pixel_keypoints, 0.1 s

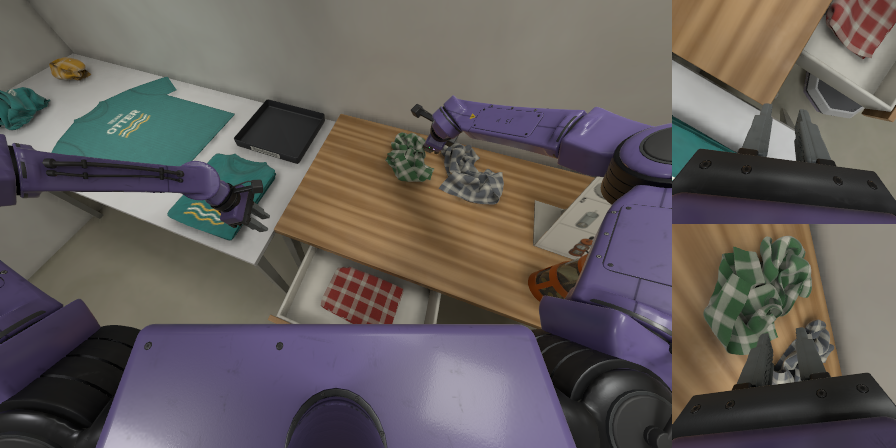R 311 -262 730, 17 -6 98, 46 -88 -14, 30. L -213 -5 649, 37 41 83, 0 90 -44, 31. Base. Head 0 62. Camera 1522, 0 -47 -88

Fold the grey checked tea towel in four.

R624366514608407501616388515 L395465500
